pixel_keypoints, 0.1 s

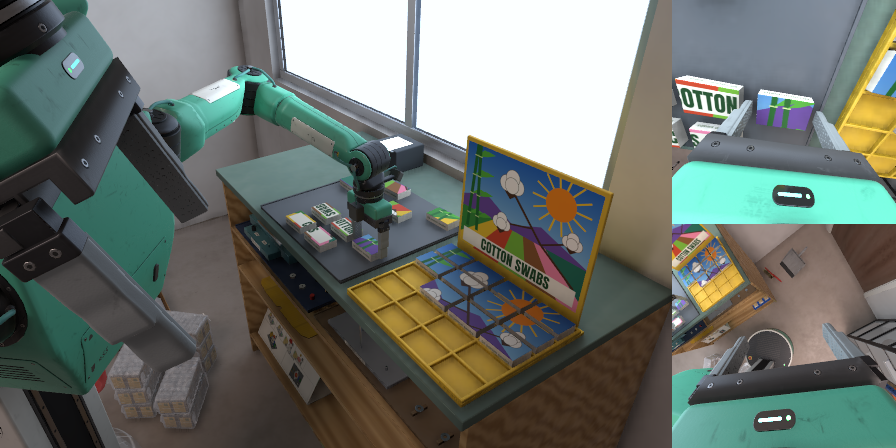R -88 19 274, 41 70 58, 16 57 -81, 110. L 78 44 1170, 5 86 52, 53 42 -74, 90. Base. Camera 673, -5 -86 -51

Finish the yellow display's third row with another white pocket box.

R165260499349458500325688500 L531459500545542502520512498 B500500500
